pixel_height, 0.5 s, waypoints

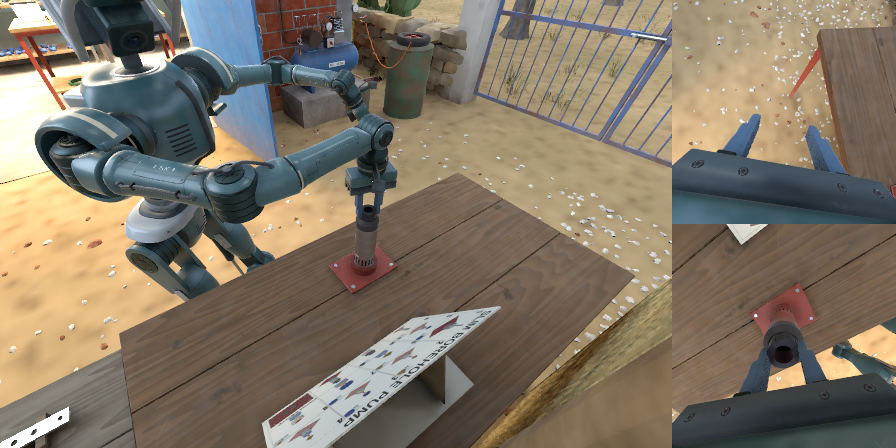R 77 500 580, 0 100 0, -96 0 -29, 37. L 125 530 1073, 49 86 11, 23 -1 -97, 64. Base. Camera 725, 0 69 73, 100 1 0

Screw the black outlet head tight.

R367209224499563500490 L369129196 B500500501
